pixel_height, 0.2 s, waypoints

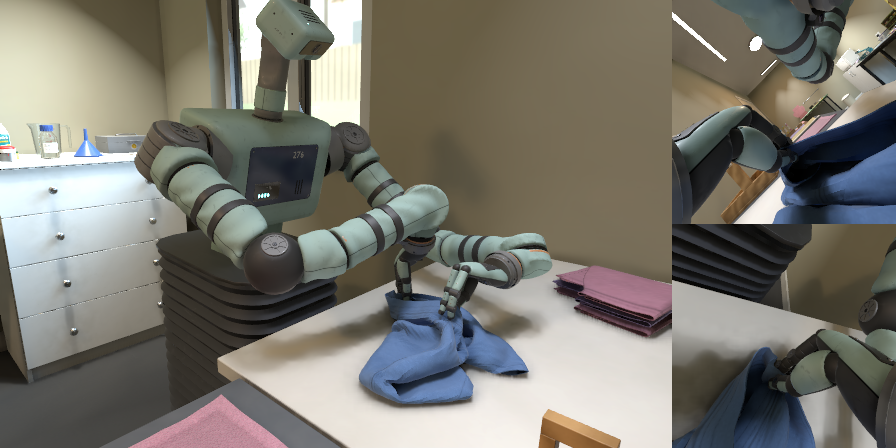R 139 344 799, 2 97 -26, -8 26 96, 0, tips 13 31 105, 18 42 105, 2 40 105. L 178 294 637, -57 71 -42, 57 70 43, 0, tips 13 -35 104, 18 -41 105, 3 -37 105. Base. Camera 366, 0 23 97, 100 -1 0

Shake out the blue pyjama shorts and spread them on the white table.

R404297024500498500500t504532483i496479488m503490494 L447309074500499500500t504472485i497520489m502509494 B500500500
